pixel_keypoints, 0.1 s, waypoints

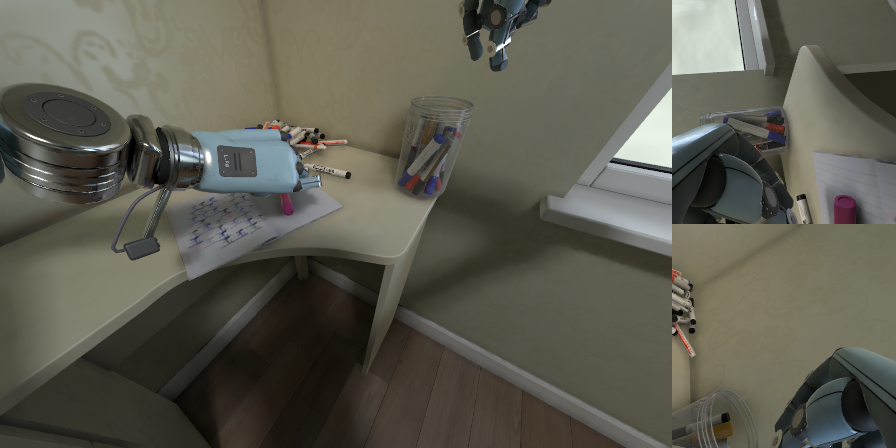R 194 -220 293, 32 52 79, -27 -75 60, 6, tips 17 67 126, 16 111 127, 7 69 81, -10 63 72, -21 61 63. L -86 -68 393, -18 -6 98, -98 8 -17, 10, tips 17 -65 127, 16 -112 128, 7 -70 81, -9 -63 72, -20 -60 62. Camera 276, 0 -75 -66

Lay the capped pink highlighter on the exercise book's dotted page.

R679086498655247506644239496t499499500i500500500m499501501r501500499l501500500 L440386440441413463456412458t500499500i500500500m500500500r500500499l501500500
